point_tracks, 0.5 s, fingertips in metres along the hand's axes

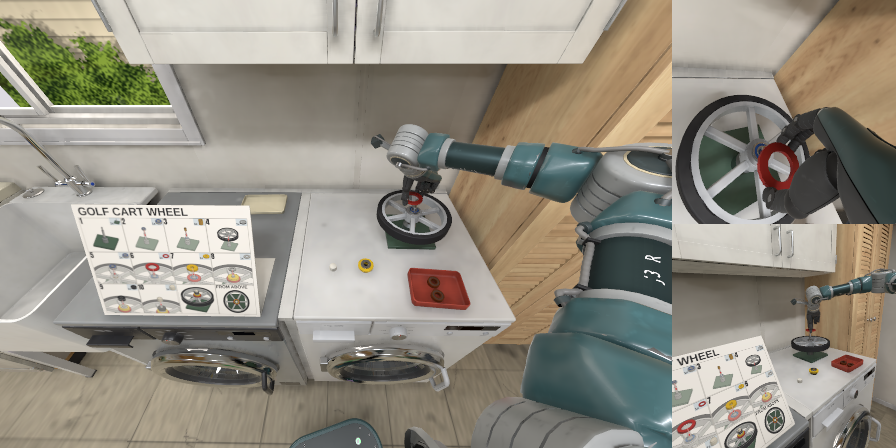R 227 -81 665, 3 70 71, 77 -47 43, 49, tips 15 15 124, 24 79 125, 6 79 125, -10 42 56, -22 42 51. Base. Camera 1453, 0 -71 -71
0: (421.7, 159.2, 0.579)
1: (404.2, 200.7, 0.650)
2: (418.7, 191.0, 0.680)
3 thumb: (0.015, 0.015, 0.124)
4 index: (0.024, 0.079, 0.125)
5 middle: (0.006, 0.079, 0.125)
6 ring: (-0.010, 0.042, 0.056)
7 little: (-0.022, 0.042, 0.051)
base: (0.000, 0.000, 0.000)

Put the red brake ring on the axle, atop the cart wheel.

0: (426.3, 166.6, 0.628)
1: (411.0, 203.2, 0.703)
2: (421.6, 196.0, 0.726)
3 thumb: (0.016, 0.027, 0.123)
4 index: (0.023, 0.073, 0.124)
5 middle: (0.006, 0.074, 0.124)
7 little: (-0.021, 0.041, 0.051)
